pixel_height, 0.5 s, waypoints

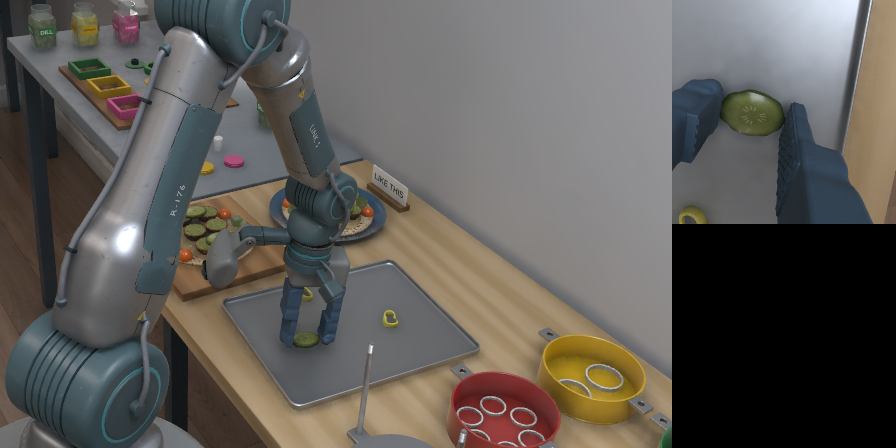R 8 836 1050, -10 99 -3, -96 -10 -24, 43. Base. Camera 868, 5 52 85, 100 -9 0

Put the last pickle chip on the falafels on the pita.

R282286093500547500498 B500500500
